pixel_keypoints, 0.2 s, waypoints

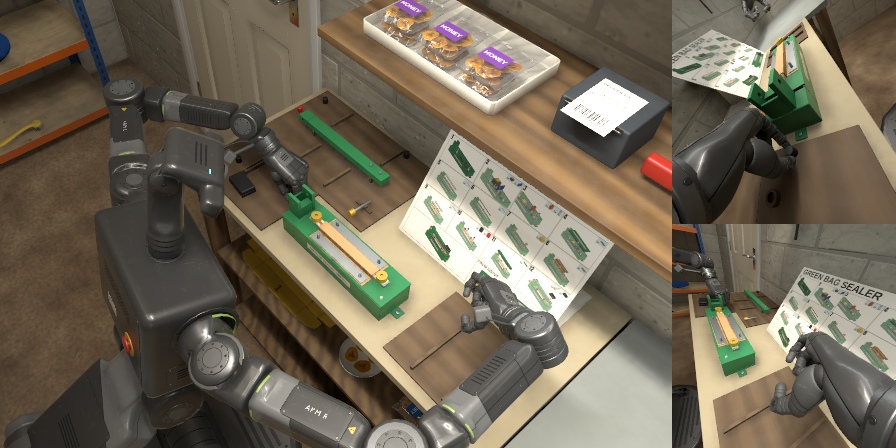R 244 161 1228, -46 36 81, 17 -86 48, 21, tips 16 22 106, 17 72 108, 6 43 74, -10 40 66, -22 39 59. L -106 -62 1573, 11 69 72, -82 -35 46, 5, tips 14 -30 125, 16 -57 127, 7 -44 64, -10 -41 58, -22 -41 51. Base. Camera 2000, 0 -63 -77

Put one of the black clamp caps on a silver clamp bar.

R667597500624635501625610499t500500500i499500500m500501499r500500500l500500500 L448406500451458501461465499t500503500i499497500m500500500r500500500l500500500 B500500500
